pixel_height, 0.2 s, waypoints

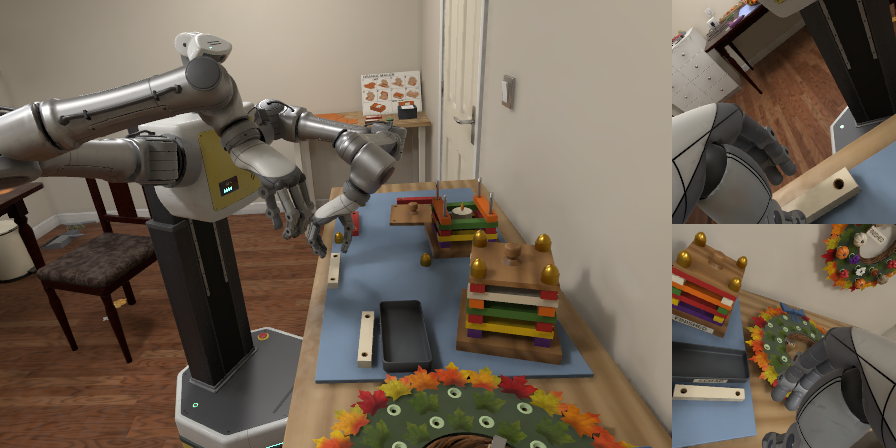R -107 299 666, 0 100 0, 78 0 -62, 30, tips 15 28 134, 25 73 135, 7 74 135, -11 74 132. L -46 487 925, 0 100 1, 100 0 -4, 33, tips 15 -26 134, 25 -75 136, 7 -75 136, -11 -76 132. Base. Camera 558, -3 42 91, 100 8 0

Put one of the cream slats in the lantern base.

R287223259500500500501t500500500i500500500 L332250063499501500501t500500500i500500499m500500500 B500500500
